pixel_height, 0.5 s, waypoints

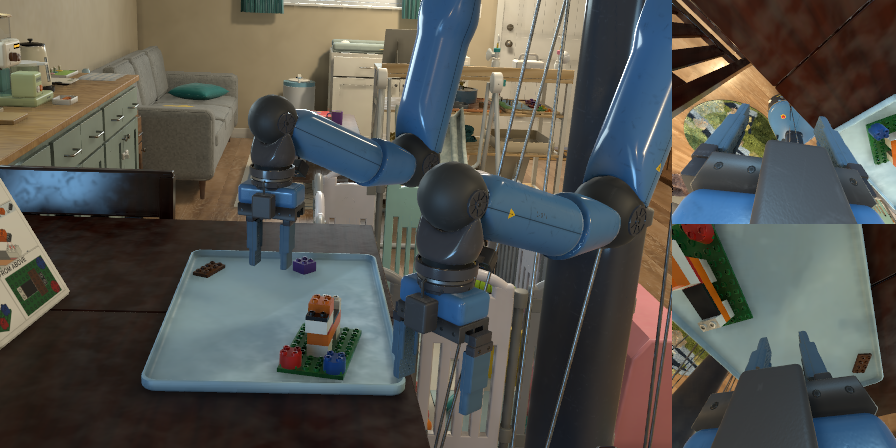R -87 439 1232, 0 100 0, -96 0 27, 41. L 134 447 848, 0 100 0, -64 0 77, 94. Base. Camera 547, 1 29 96, 100 -4 0

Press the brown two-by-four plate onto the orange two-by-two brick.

R223249066501511500500 L435382100 B500500500
